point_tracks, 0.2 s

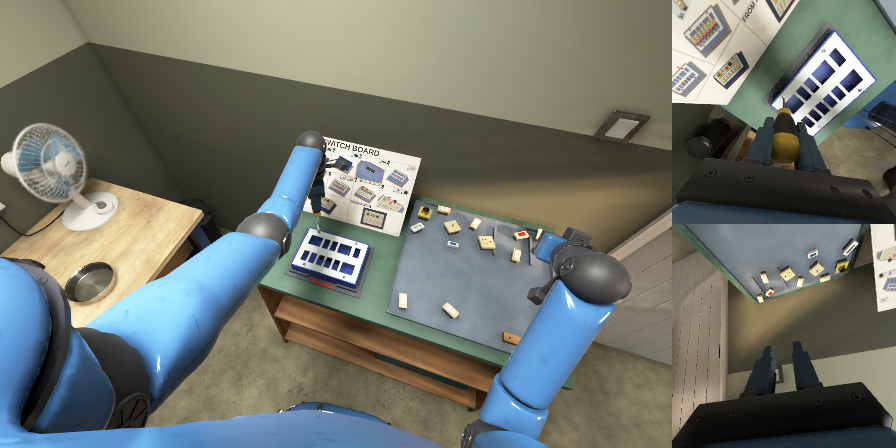R 459 38 638, 38 -18 91, -87 -39 29, 26. L -64 -67 951, 0 60 80, 18 79 -59, 30. Base. Camera 945, 0 -60 -80
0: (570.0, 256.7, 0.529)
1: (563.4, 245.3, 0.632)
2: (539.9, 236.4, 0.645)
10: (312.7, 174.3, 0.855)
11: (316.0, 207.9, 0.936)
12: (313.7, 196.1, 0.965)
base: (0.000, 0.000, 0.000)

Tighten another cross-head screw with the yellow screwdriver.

0: (569.8, 256.7, 0.530)
1: (563.3, 245.2, 0.632)
2: (539.8, 236.3, 0.645)
10: (312.7, 175.1, 0.857)
11: (315.3, 204.9, 0.947)
12: (314.4, 200.2, 0.959)
